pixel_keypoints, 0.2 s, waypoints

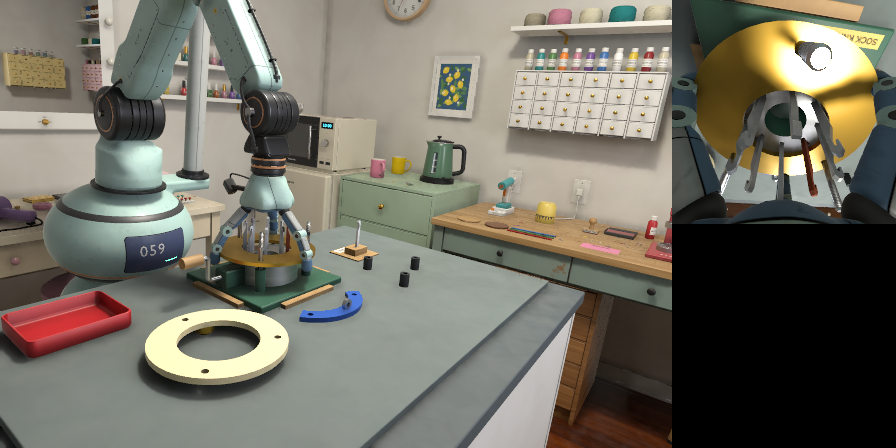R -127 57 837, -7 97 25, 88 -6 47, 142, tips 0 -90 140, 80 46 139, -79 45 139. Base. Camera 334, 7 -97 -25

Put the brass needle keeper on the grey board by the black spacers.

R431430495385535495470524495t500536509i444470508m553475508 B500500500
